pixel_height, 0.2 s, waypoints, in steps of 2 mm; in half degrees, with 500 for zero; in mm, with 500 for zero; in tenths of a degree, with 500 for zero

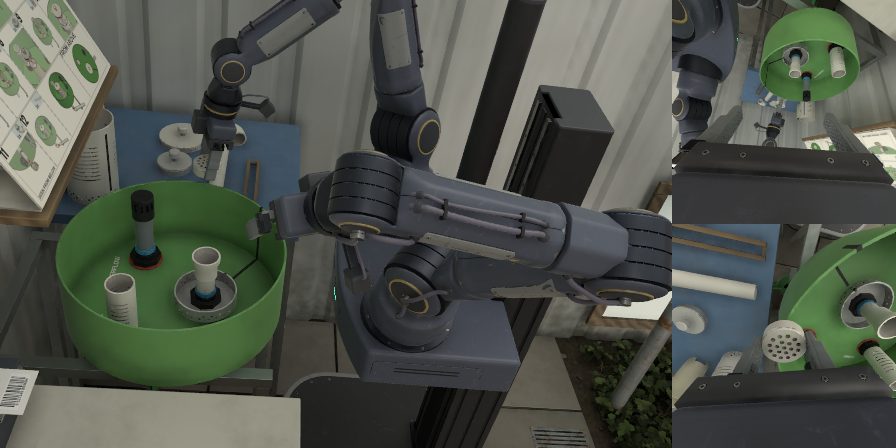R -150 789 1117, -16 99 -5, 30 1 -95, 54. L 24 567 694, -27 73 63, -92 0 -39, 110. Base. Camera 1749, 8 63 77, 99 -13 0

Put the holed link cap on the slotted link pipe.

R194173486499498500487 L296222591500500500500 B500500500
